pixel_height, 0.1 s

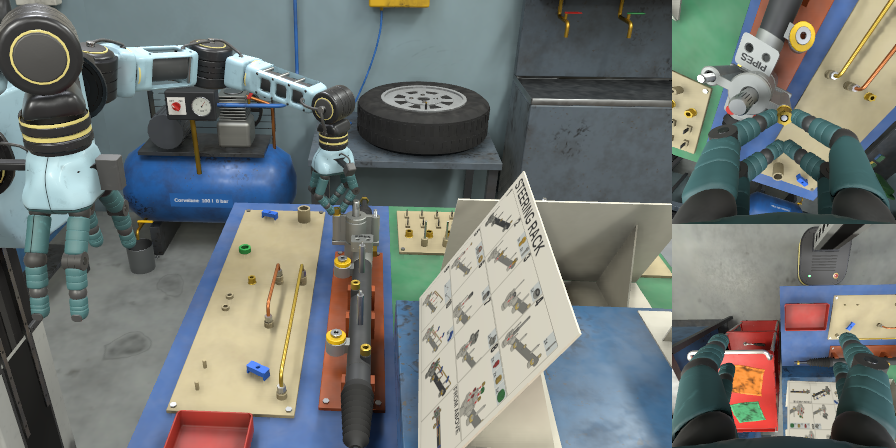R -253 346 549, 0 100 0, 6 0 100, 112, tips 19 -66 131, 19 66 131, -19 66 131, -19 -66 131. L -6 610 1221, 0 100 0, -91 0 -41, 9, tips 19 13 130, 19 -12 130, -19 -5 128, -19 5 128. Base. Camera 757, 0 47 88, 100 0 0

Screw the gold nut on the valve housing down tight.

R087267411 L332203149499489499491t500496498i500507497m500504498r500496498 B500500500
